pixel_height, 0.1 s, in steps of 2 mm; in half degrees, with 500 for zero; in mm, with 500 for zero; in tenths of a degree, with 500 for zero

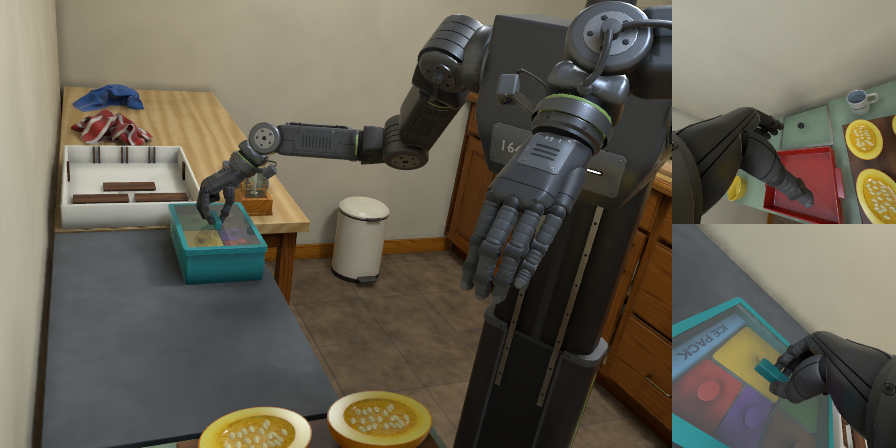R -192 560 1245, -3 100 -3, -94 -4 -35, 9, tips 13 27 105, 21 49 105, 5 49 105, -9 36 47, -18 35 43. L 172 235 493, 0 100 0, 62 0 79, 81, tips 13 10 103, 18 -89 104, 3 -90 105, -11 -90 102, -24 -88 86. Base. Camera 1511, 5 40 92, 99 -12 0

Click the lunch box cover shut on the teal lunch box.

R214221471503500497491t501513496i499494498m500494497r500500500l500500500 L498263638 B500500500
